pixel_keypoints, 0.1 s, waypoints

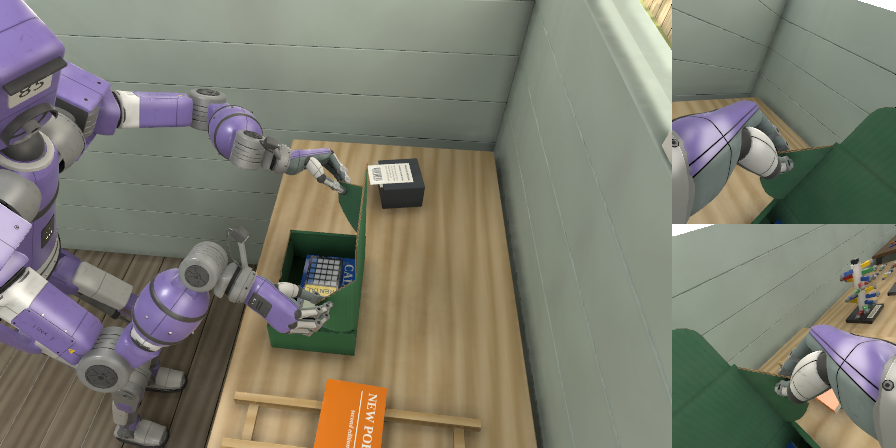R -21 143 905, 80 7 60, 42 66 -62, 0, tips 14 41 124, 19 53 125, 3 54 125, -12 54 121. L 18 -81 1110, 68 73 -1, -63 58 -52, 0, tips 14 -41 124, 19 -53 125, 4 -54 125, -12 -55 121. Base. Camera 984, -1 -68 -74

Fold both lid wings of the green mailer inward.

R427591532484588525488600525t504523489i501486494m501493497r500498499 L461402476498465479504456480t505477490i500516493m501507497r500503499 B500500500
